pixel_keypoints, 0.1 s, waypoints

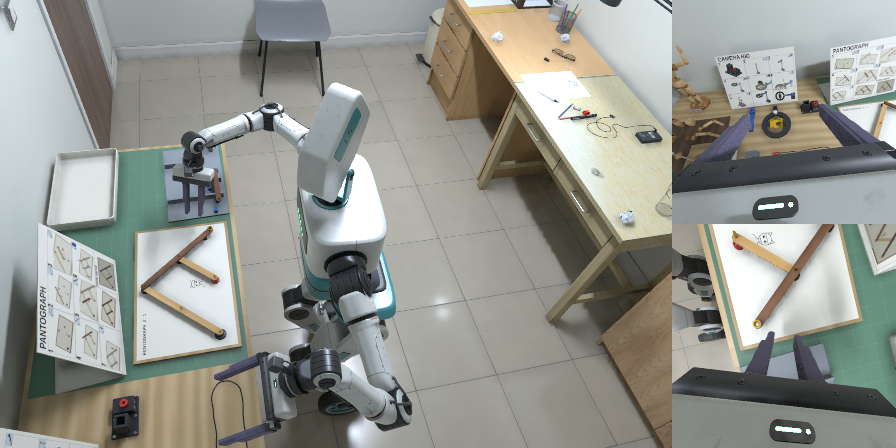R -496 -46 1789, -14 84 53, -98 -18 2, 36. L -242 397 1106, -86 42 30, -20 -81 56, 128. Base. Camera 1510, 8 -61 -78

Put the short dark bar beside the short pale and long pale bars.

R366410525376455526360454523 L433746500385723500390825500 B500500500
